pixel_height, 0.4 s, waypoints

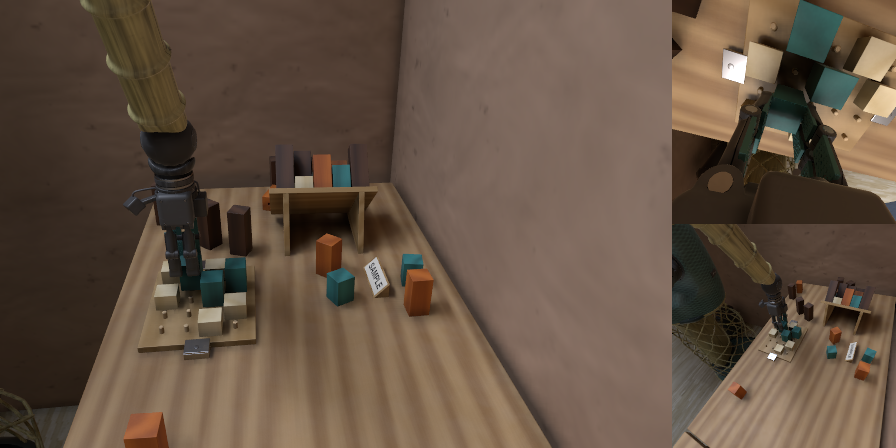R -262 513 817, 1 100 1, 14 1 -99, 37. Base. Camera 591, 1 47 88, 100 -3 0

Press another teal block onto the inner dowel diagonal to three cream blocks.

R186267060500500500490 B500500500
